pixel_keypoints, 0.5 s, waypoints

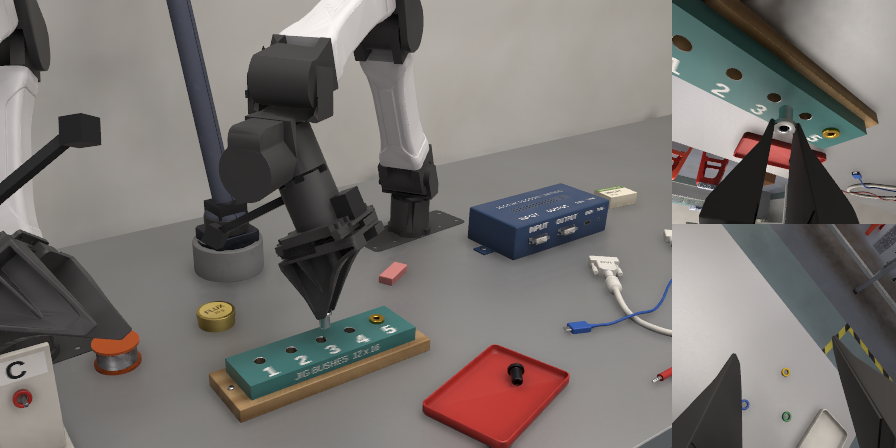R -174 72 525, 69 71 -15, -2 -19 -98, 75. L -15 90 789, 39 91 15, 46 -33 82, 17. Camera 455, 0 -92 -38

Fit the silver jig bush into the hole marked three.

L442475501490615495478631505
